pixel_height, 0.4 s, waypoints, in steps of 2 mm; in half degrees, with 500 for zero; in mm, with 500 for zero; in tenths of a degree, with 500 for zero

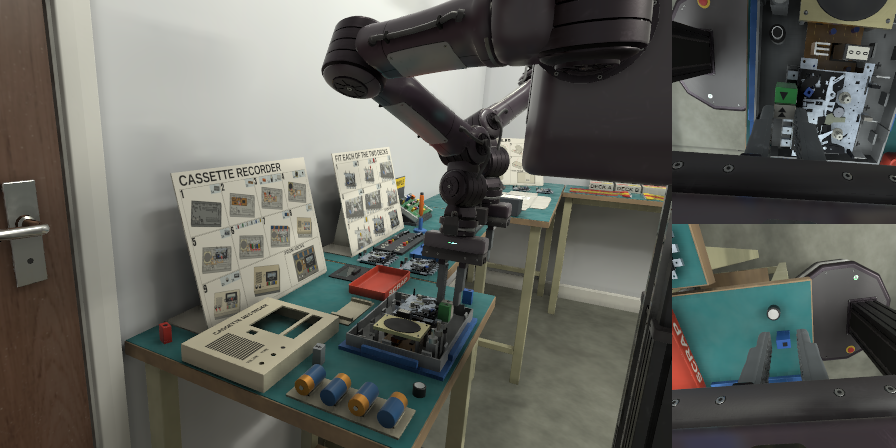R 331 297 966, 0 100 0, 86 0 -51, 25. L 224 330 790, -6 99 -12, -87 0 49, 19. Base. Camera 1183, 1 24 97, 100 -3 0

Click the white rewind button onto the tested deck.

R478253443 L448296426500500500511 B500500500
